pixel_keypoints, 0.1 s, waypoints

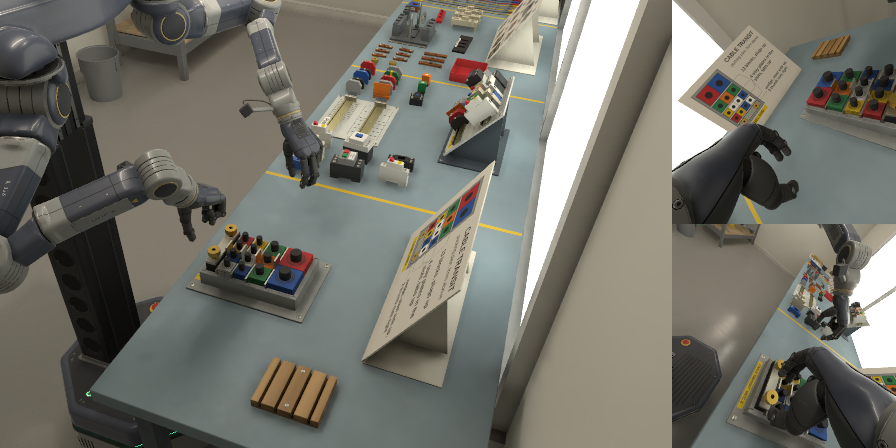R -283 6 1243, -4 77 64, 40 -57 72, 45, tips 15 17 124, 24 77 125, 6 77 125, -10 40 66, -21 39 60. L -90 -113 1439, -5 78 63, -65 -50 57, 36, tips 14 -22 124, 24 -72 126, 6 -72 126, -10 -40 66, -21 -39 59. Base. Camera 960, 5 -77 -63

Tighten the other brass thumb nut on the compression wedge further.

R327459441327545445344519444t500500500i500500500m500500500r500500500l500500500 L463365500454420502470438499t500500500i500500500m500500500r500500499l500500499 B500500500
